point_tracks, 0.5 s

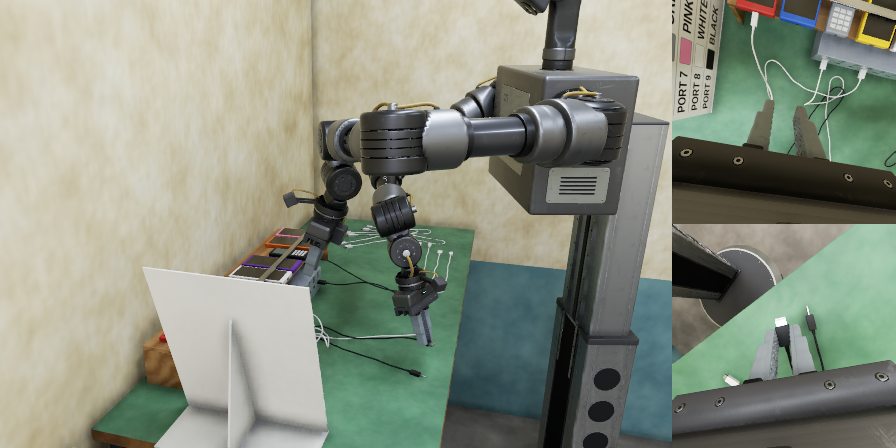R 200 256 1259, 24 96 13, -63 26 -73, 15. L -52 90 1177, -30 87 39, 28 -31 91, 24. Base. Camera 732, 0 -94 -33
0: (412.0, 286.2, 1.243)
1: (427.7, 333.4, 1.272)
2: (419.8, 339.7, 1.246)
10: (326.8, 215.9, 1.130)
11: (313.5, 261.8, 1.197)
12: (306.9, 269.8, 1.157)
base: (0.000, 0.000, 0.000)

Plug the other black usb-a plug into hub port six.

0: (387.7, 265.8, 1.326)
1: (393.6, 315.9, 1.329)
2: (385.3, 316.4, 1.327)
10: (326.6, 215.8, 1.130)
11: (313.4, 261.7, 1.198)
12: (306.7, 269.7, 1.158)
